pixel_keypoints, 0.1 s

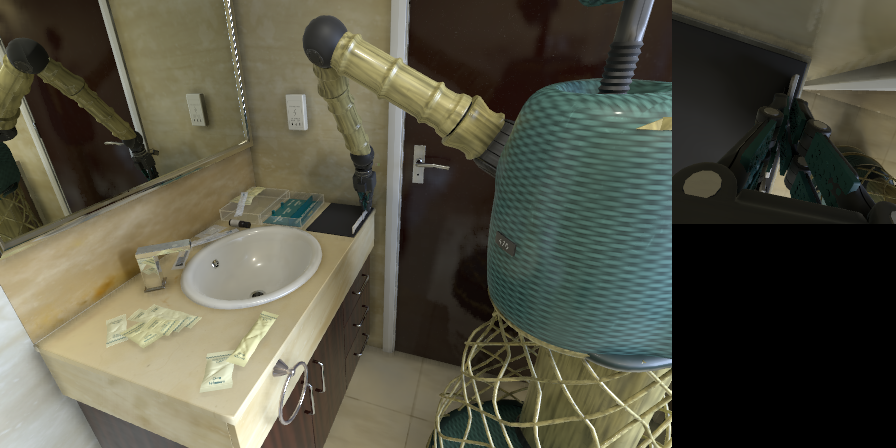R 125 -79 1460, 13 76 64, 93 12 -34, 5. Base. Camera 634, -4 -89 -45

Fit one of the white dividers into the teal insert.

R527427496529465495532466498 B500500500
